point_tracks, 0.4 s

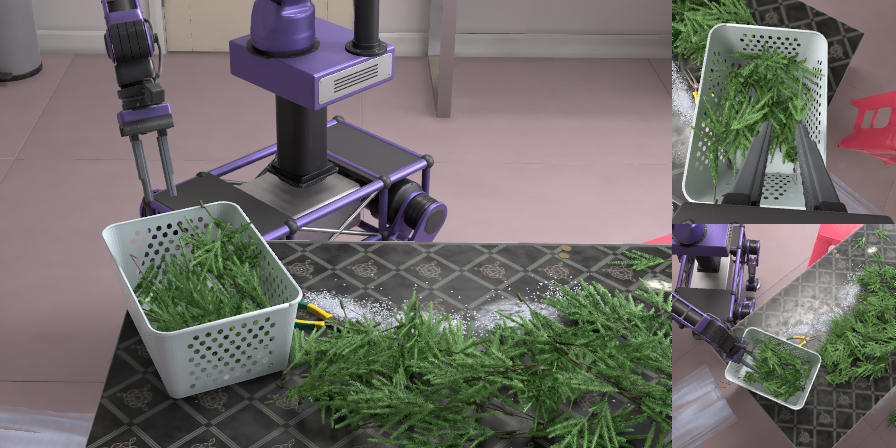R -284 -52 1753, 19 98 8, -92 20 -34, 26. Camera 1118, 0 -86 -51
0: (144.0, 117.6, 1.743)
1: (172.8, 188.1, 1.760)
2: (145.0, 193.7, 1.745)

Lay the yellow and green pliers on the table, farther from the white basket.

0: (201.6, 115.8, 1.746)
1: (232.3, 184.8, 1.770)
2: (206.2, 191.6, 1.750)
